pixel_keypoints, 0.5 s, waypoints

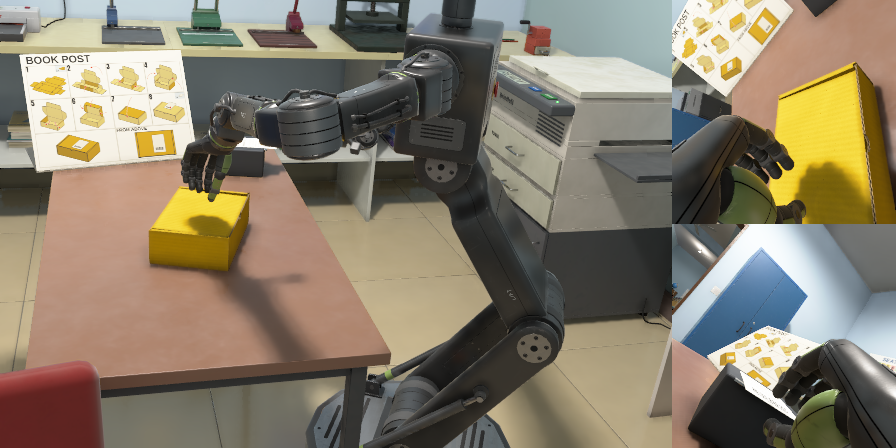R -141 -215 2142, -86 48 18, -51 -78 -37, 21, tips 16 30 124, 21 65 125, 4 66 125, -12 65 122, -28 67 109. L -258 -67 1630, -24 92 33, 44 40 -81, 30, tips 15 -25 124, 21 -70 125, 4 -69 125, -12 -69 122, -27 -71 109. Base. Camera 762, 8 -91 -40

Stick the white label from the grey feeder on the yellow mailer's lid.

R477344499441384499434370500t499501500i500498501m500497499r500499500l500499500 L384365500375455502369443499t500500500i500501500l500501500 B500500500
